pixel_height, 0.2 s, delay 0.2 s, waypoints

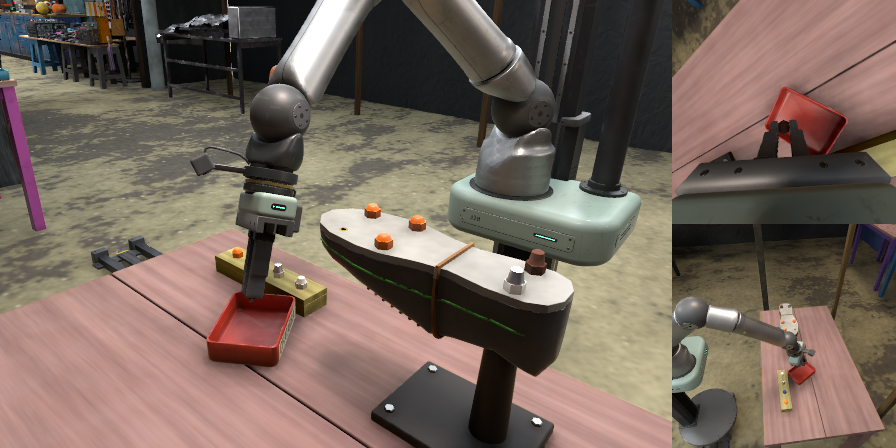R -102 342 582, -15 91 -38, -39 30 87, 15. Base. Camera 430, 1 40 92, 100 -2 0

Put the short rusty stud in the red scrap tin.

R253316049500500500485 B500500500
